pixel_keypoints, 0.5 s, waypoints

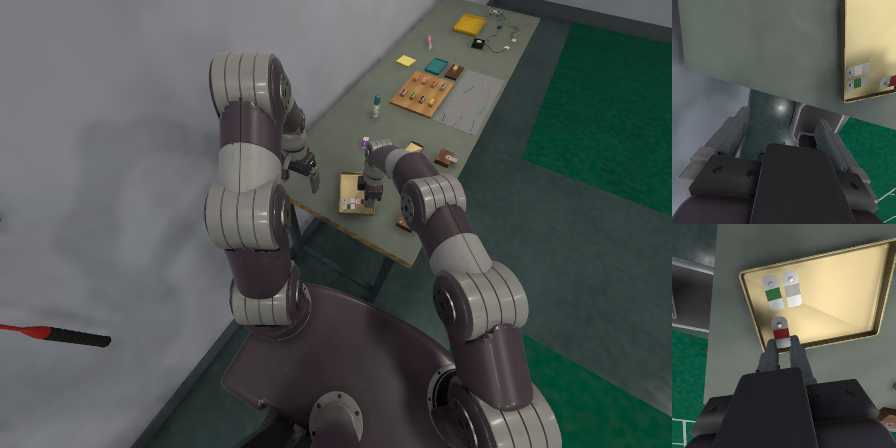R 110 -77 861, -1 46 89, 3 -89 46, 19. L -110 -130 803, 0 51 86, 89 38 -23, 94. Camera 745, 0 -51 -86

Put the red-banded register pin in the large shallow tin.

R536437519532474519532463514 L459394500480446500449427500
